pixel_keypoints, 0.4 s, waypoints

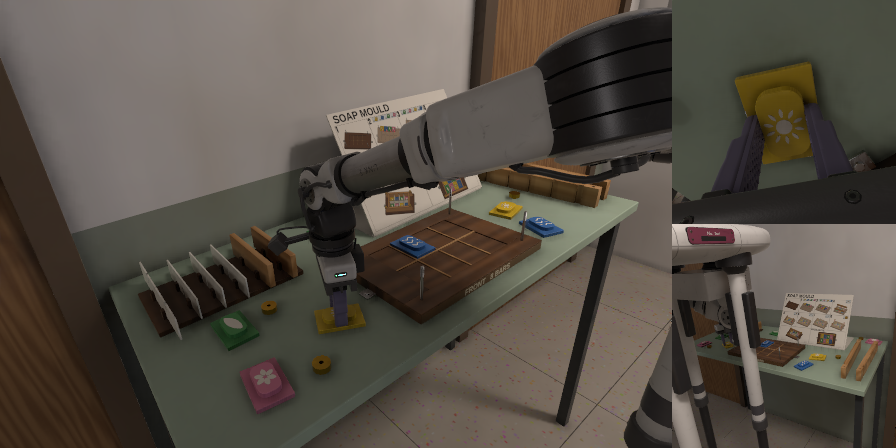R 4 145 678, 7 90 44, -19 -42 89, 33. Base. Camera 445, -7 -90 -44

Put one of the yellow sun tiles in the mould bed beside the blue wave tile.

R499514497506619506503599489 B500500500
